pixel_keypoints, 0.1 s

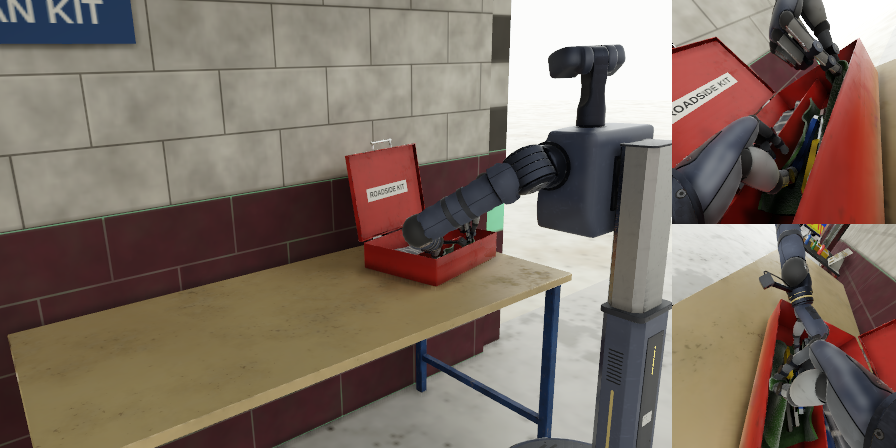R 498 52 2011, 9 98 16, -86 16 -49, 0, tips 15 41 125, 22 55 126, 7 45 63, -10 43 56, -22 42 51. L 360 124 2010, 9 73 68, -8 69 -72, 12, tips 15 -28 125, 15 -66 126, 7 -43 74, -9 -40 66, -21 -39 60. Base. Camera 697, -4 -97 -25

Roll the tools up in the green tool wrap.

R630472500635519501629520499t501519492i498481492m500500500r500500500l500500500 L597513503596551505595545501t500500500i500500500r500500499l500500500 B500500500
